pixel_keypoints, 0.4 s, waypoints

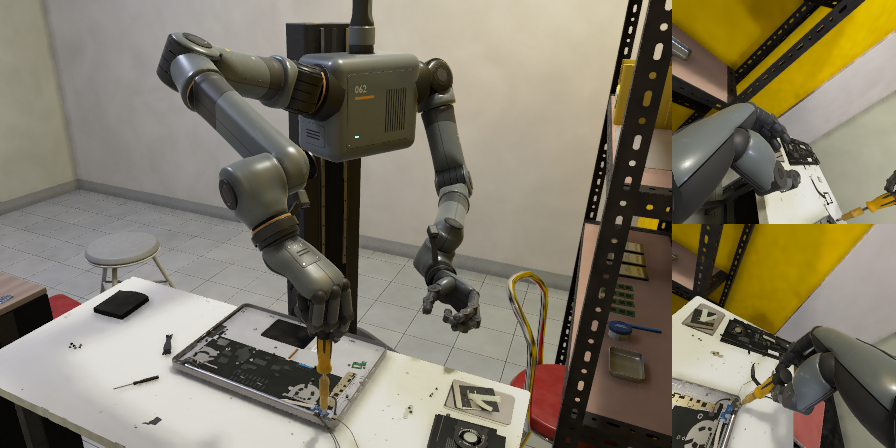R -18 147 705, 3 93 36, 75 21 -62, 6, tips 17 31 122, 25 62 124, 6 45 63, -14 43 56. L 193 162 925, -56 35 -75, -83 -29 47, 40, tips 16 -18 123, 26 -75 124, 6 -75 124, -13 -40 67. Camera 582, 1 -92 -38

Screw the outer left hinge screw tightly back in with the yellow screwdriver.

R484539498482655494496657510t504515495i499485494m500500500r500500500 L630589500590622501622643499t500500500i500500500m500501500r500500499
